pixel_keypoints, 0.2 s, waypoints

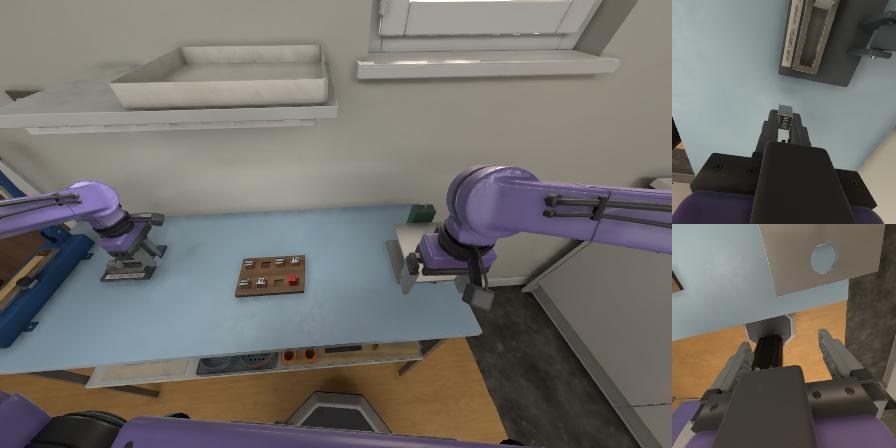R 182 113 419, 0 68 73, 100 -2 2, 94. L -517 94 627, 1 68 73, -6 -73 68, 19. Base. Camera 612, 0 -68 -74

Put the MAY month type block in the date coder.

R621530500 L257504513293541502289550521 B500500500
